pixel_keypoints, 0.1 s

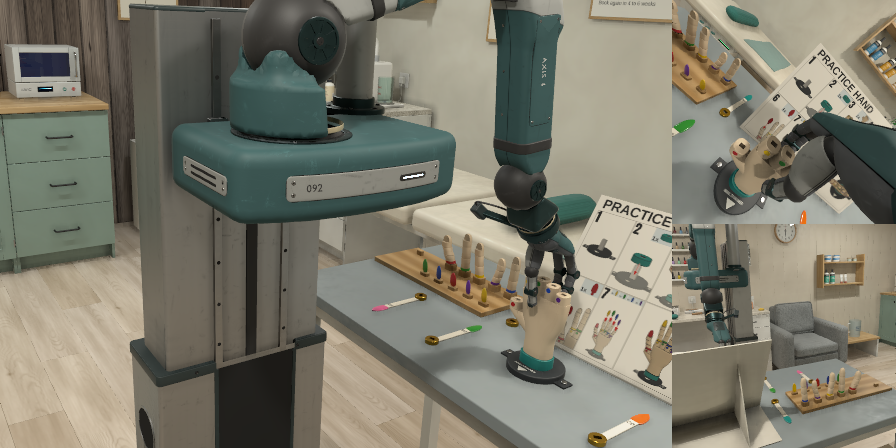R 354 120 1132, -3 96 29, 83 -14 54, 47, tips 15 15 125, 20 77 126, 4 77 126. Base. Camera 587, 5 -95 -31

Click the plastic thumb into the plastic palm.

R716503500693611499721598501t500498500i501502500m500503500 B500500500
